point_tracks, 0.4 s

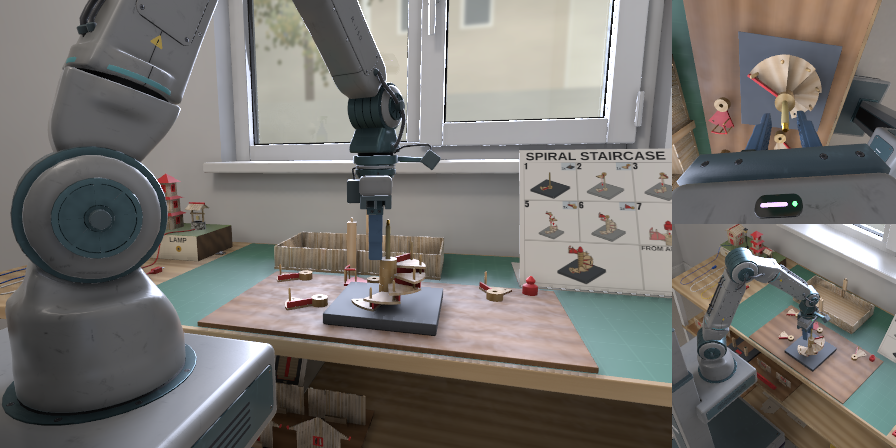R 64 41 712, 1 99 17, -8 17 -98, 35. Base. Camera 272, -1 -99 -17
0: (374.5, 174.3, 0.692)
1: (374.3, 244.4, 0.739)
2: (374.6, 252.1, 0.685)
base: (0.000, 0.000, 0.000)

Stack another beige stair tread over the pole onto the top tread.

0: (339.3, 185.6, 0.711)
1: (336.9, 253.3, 0.758)
2: (343.7, 261.2, 0.705)
base: (0.000, 0.000, 0.001)
